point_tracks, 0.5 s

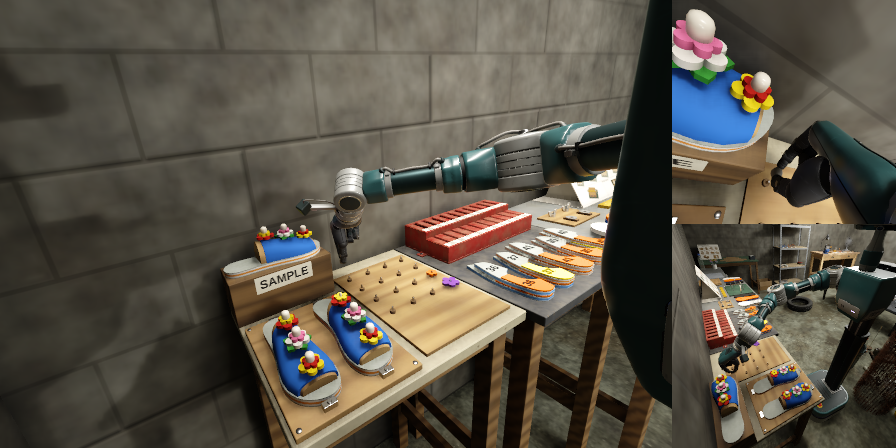R 16 84 800, 10 94 32, -18 -30 94, 2, tips 15 35 124, 16 58 125, 7 45 63, -10 42 57, -22 42 52. Base. Camera 419, -10 -94 -32
0: (336.8, 211.4, 0.761)
1: (342.2, 257.1, 0.789)
2: (340.5, 253.7, 0.810)
3: (0.015, 0.035, 0.124)
4: (0.016, 0.058, 0.125)
5: (0.007, 0.045, 0.063)
6: (-0.010, 0.042, 0.057)
7: (-0.022, 0.042, 0.052)
base: (0.000, 0.000, 0.000)

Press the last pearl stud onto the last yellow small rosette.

0: (334.4, 194.1, 0.647)
1: (341.1, 248.1, 0.675)
2: (338.5, 244.9, 0.694)
3: (0.016, 0.046, 0.121)
4: (0.018, 0.048, 0.121)
6: (-0.011, 0.042, 0.056)
7: (-0.021, 0.041, 0.052)
